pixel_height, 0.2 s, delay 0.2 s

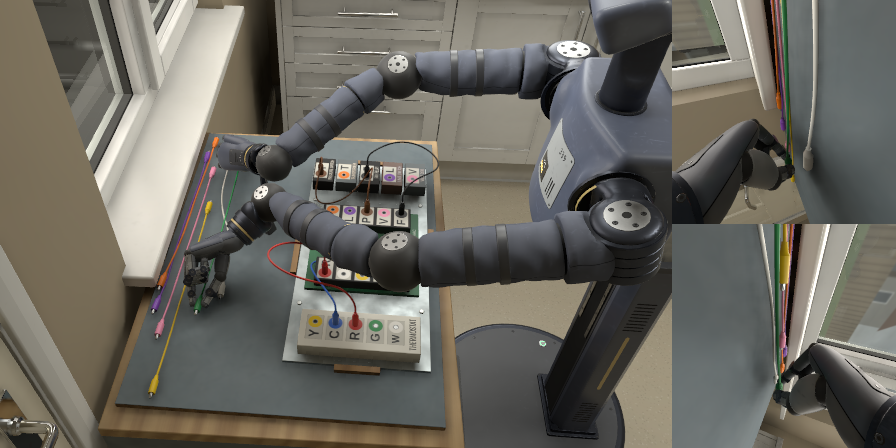R -214 937 1142, 5 53 85, -100 0 6, 0, tips 14 36 125, 16 58 127, 6 45 64, -10 42 57, -22 41 51. L -246 937 725, -13 53 -84, 99 -1 -16, 0, tips 15 -38 125, 15 -59 127, 7 -45 64, -10 -43 56, -22 -42 51. Base. Camera 977, 0 71 70, 100 -1 0

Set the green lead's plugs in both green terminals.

R240154046499500500499t502512496i502487496m500500500r500501500l500500500 L199296046501500500500t501487496i502513496m500500499r499500500l500500500 B500500500
